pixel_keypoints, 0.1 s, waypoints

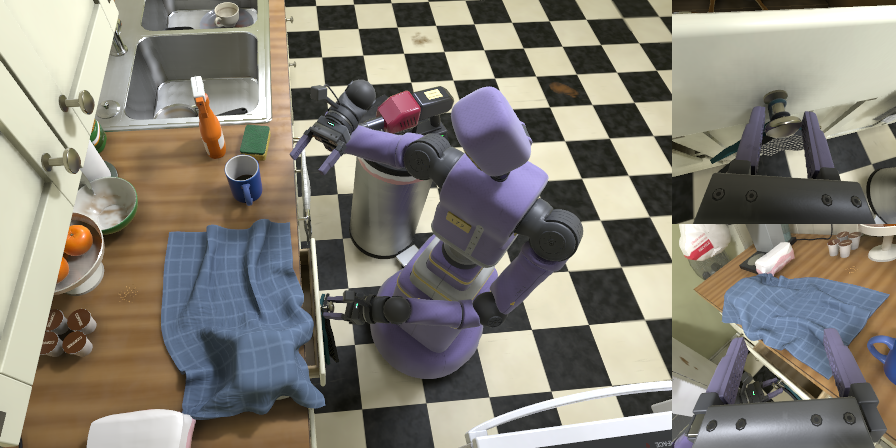R -53 -128 940, -58 79 -20, -77 -45 45, 68. L -14 212 1183, -88 5 46, 22 -83 51, 32. Camera 1155, 2 -51 -86

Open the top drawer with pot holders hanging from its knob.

R506338500 L565620506522613498520623512
